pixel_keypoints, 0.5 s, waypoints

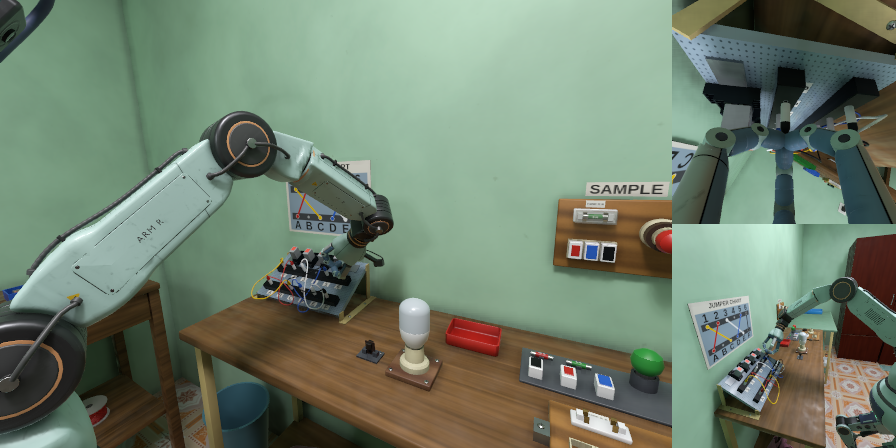R -7 127 887, -40 59 70, -70 30 -65, 0, tips 0 -7 134, 5 5 134, -6 4 134. Base. Camera 418, -5 -98 -19

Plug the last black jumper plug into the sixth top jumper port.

R516540517504567523493576507t500521480i474483469m526484471 B500500500
